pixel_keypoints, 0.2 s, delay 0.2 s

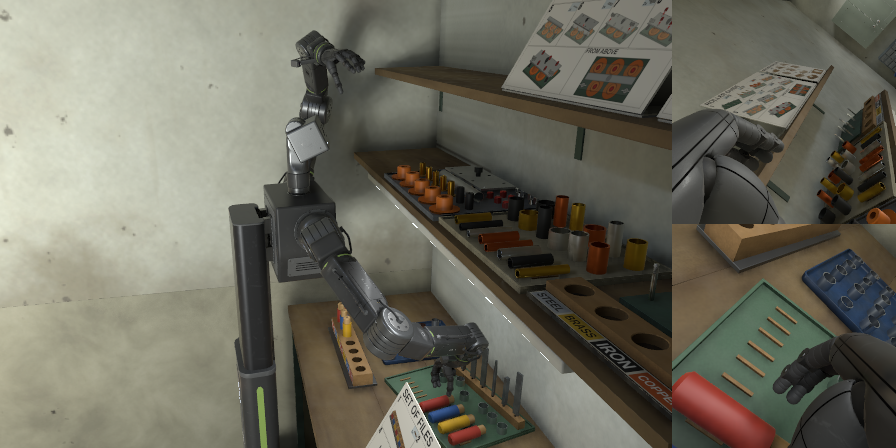R 301 462 1593, -3 99 15, -38 -15 91, 46, tips 13 10 105, 20 68 106, 5 69 105, -8 34 56, -18 33 50. L 30 -379 1491, 43 89 -16, -36 34 87, 81, tips 13 10 103, 18 -89 104, 3 -90 105, -11 -90 102, -24 -88 86. Base. Camera 1816, -2 -95 -32

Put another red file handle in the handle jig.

R607695503609762506600749500t500505500i500495500m500495500r500500500l500500500 B500500500
